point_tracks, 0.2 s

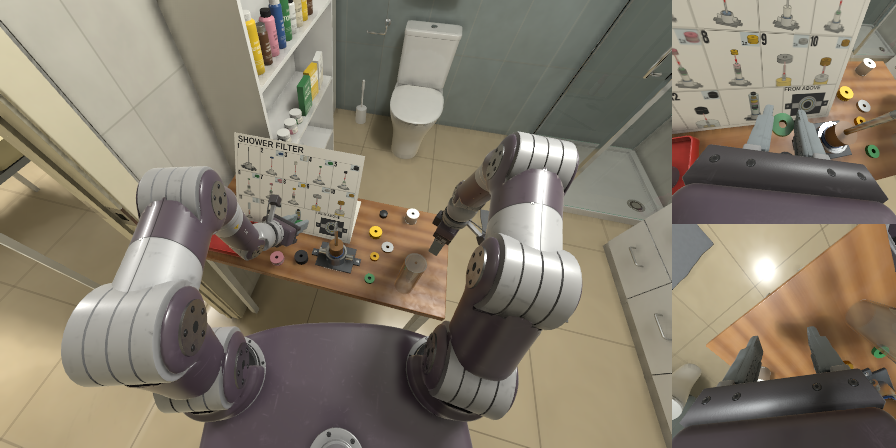R 319 57 836, 0 55 83, -64 64 -42, 64. L -111 -6 822, 41 -22 88, 85 43 -29, 31. Base. Head 0 56. Camera 816, 0 -56 -83
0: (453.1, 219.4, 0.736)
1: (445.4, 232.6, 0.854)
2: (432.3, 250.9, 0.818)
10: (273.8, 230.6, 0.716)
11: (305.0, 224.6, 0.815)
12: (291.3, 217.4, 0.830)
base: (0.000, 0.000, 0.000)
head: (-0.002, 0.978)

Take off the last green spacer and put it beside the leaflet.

0: (453.0, 219.2, 0.736)
1: (445.4, 232.5, 0.854)
2: (432.3, 250.7, 0.818)
10: (268.3, 236.8, 0.759)
11: (292.3, 226.8, 0.865)
12: (286.9, 224.4, 0.870)
head: (-0.001, 0.976)
